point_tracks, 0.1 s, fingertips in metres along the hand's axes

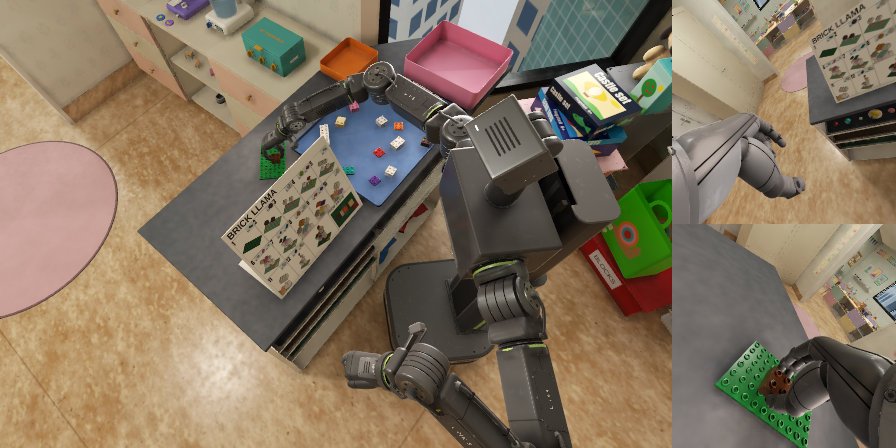R -218 -241 1372, 6 45 89, -100 8 3, 26, tips 13 19 105, 20 57 105, 5 57 105, -9 36 47, -18 35 43. L 54 289 779, 6 44 89, 98 13 -13, 30, tips 13 -10 104, 12 -69 105, 5 -37 63, -8 -34 55, -17 -32 50. Base. Camera 1157, -6 -45 -89
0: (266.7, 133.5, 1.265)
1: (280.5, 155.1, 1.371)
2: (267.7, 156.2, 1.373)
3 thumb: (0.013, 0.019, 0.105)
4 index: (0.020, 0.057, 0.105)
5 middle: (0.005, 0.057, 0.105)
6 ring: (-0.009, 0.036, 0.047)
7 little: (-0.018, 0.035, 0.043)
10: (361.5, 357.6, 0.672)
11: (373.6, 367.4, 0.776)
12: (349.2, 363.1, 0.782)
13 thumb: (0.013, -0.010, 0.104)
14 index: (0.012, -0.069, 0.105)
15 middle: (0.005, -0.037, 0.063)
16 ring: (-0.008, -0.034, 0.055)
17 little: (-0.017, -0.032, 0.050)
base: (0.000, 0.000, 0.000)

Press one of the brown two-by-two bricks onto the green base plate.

0: (262.6, 139.6, 1.276)
1: (274.3, 160.6, 1.383)
2: (265.6, 161.3, 1.384)
3 thumb: (0.015, 0.040, 0.099)
4 index: (0.019, 0.047, 0.102)
5 middle: (0.005, 0.048, 0.102)
6 ring: (-0.009, 0.035, 0.047)
10: (361.6, 357.8, 0.672)
11: (373.7, 367.4, 0.776)
12: (349.3, 363.1, 0.782)
13 thumb: (0.012, -0.010, 0.105)
16 ring: (-0.008, -0.034, 0.054)
